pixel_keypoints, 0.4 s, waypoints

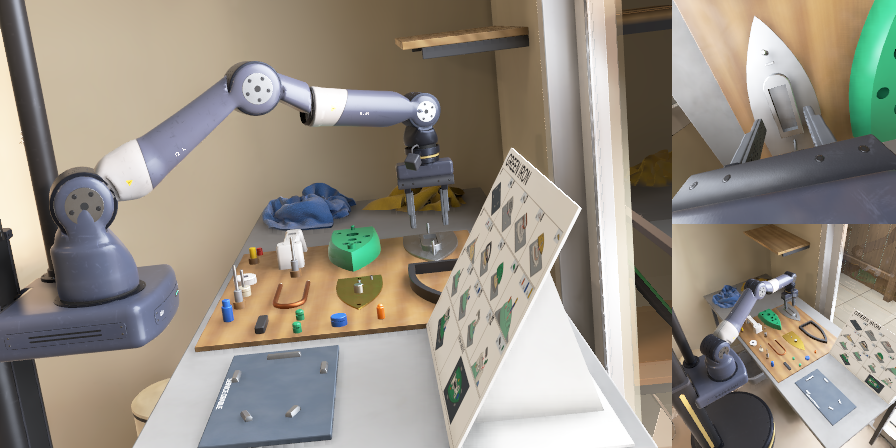R 188 -8 1761, 12 97 22, -99 11 6, 54. Base. Camera 1269, -12 -97 -22

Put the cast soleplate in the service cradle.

R587433504610516504574522505 B500500500
